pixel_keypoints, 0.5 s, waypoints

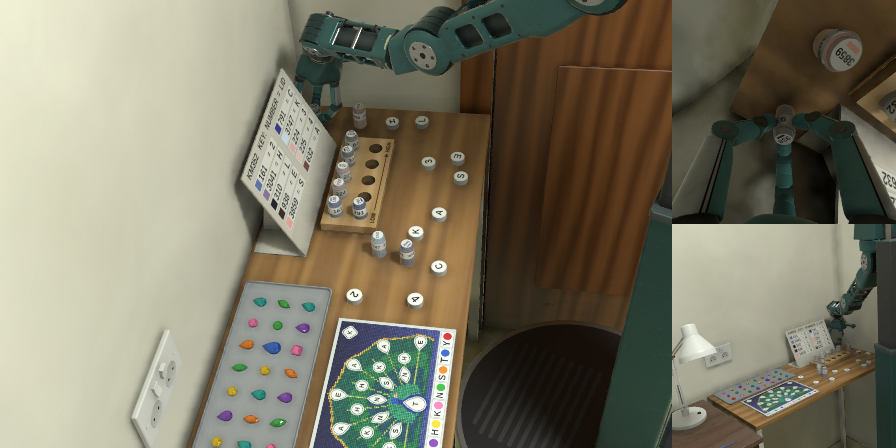R -45 -233 1869, -11 70 71, -12 70 -71, 22, tips 0 -20 153, 18 10 152, -16 9 153. Base. Camera 1258, -9 -67 -74

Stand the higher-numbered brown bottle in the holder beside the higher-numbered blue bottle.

R483254497478320494476332500t500508497i489494495m509495495
